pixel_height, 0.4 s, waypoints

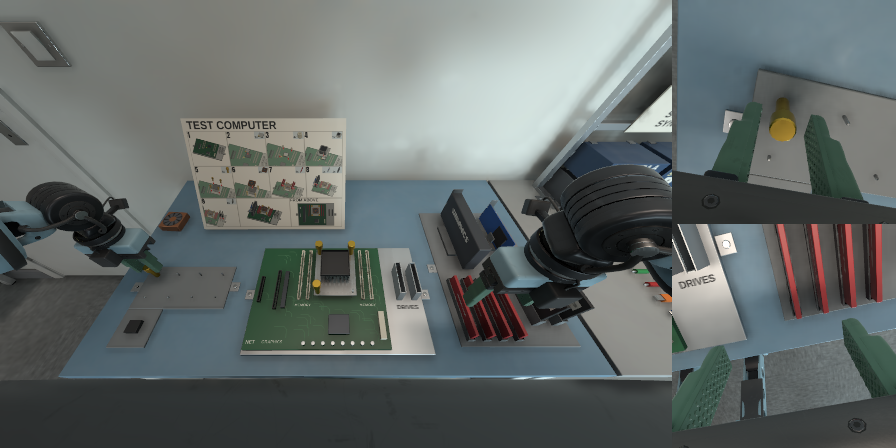R 271 366 145, 0 100 0, 100 0 1, 84. L -455 481 268, 1 100 0, 100 -1 0, 34. Base. Head 0 50. Camera 524, 0 77 64, 100 0 0

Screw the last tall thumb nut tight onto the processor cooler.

R497297158 L146266043500500500466 B500500500 E500500
